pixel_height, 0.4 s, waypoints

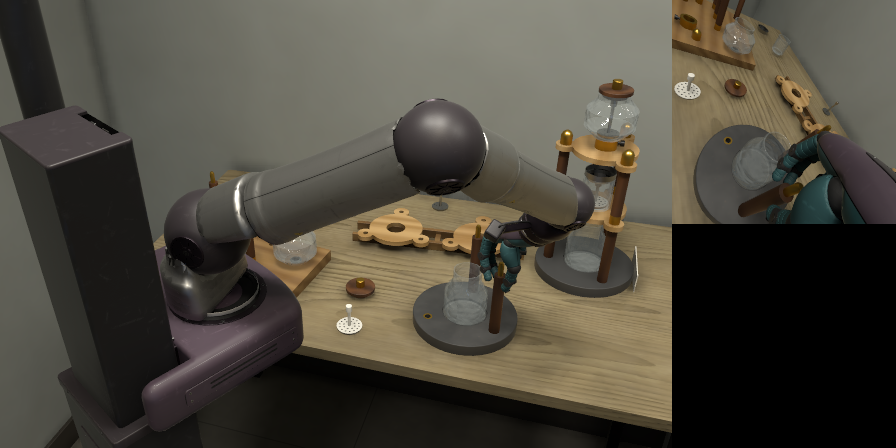R 260 709 963, -2 100 0, -38 -1 93, 24, tips 14 26 124, 24 64 125, 6 66 125, -10 43 57, -22 42 52. Base. Camera 848, -2 52 85, 100 3 0

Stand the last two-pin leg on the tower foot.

R499272152500500500507t501498500i500505500m500505500r500496507l501497506
